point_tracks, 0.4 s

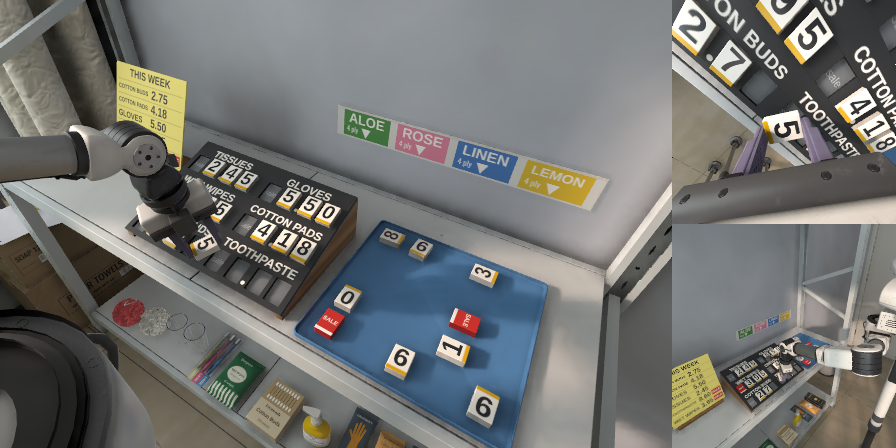R -245 36 690, 15 63 76, 86 -46 21, 45. Base. Camera 567, 2 -75 -66
0: (170.2, 198.6, 0.599)
1: (185.1, 251.2, 0.684)
2: (218.3, 234.5, 0.697)
base: (0.000, 0.000, 0.000)

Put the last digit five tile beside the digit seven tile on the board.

0: (149.4, 195.5, 0.624)
1: (172.8, 248.6, 0.705)
2: (194.8, 225.9, 0.731)
